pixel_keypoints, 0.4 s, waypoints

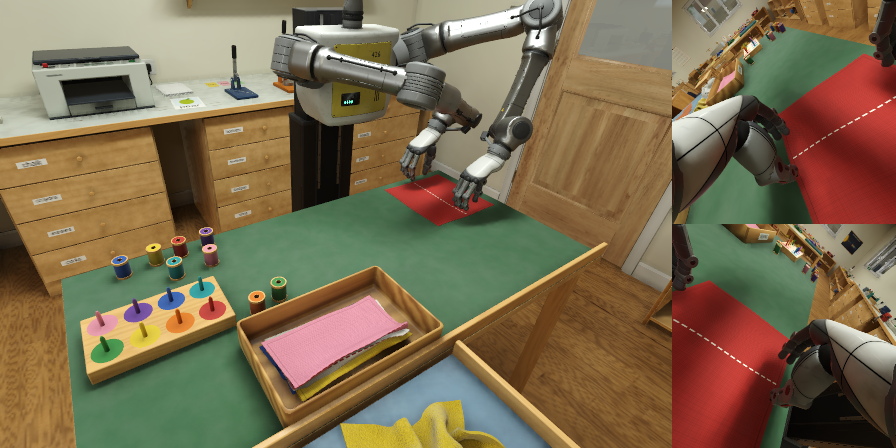R 279 -171 1296, -4 84 55, -84 27 -47, 50, tips 13 18 134, 25 84 135, 6 84 135, -11 84 131. L 393 -71 1151, -4 84 55, 84 -27 47, 50, tips 13 -17 134, 25 -83 136, 6 -84 135, -11 -84 132. Base. Camera 1360, 4 -84 -55

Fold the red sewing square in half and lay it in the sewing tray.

R586383510589429511571436509t500500500i500501500m500500500r500500500 L637420511634470509620478513t500500500i500500500 B500500500
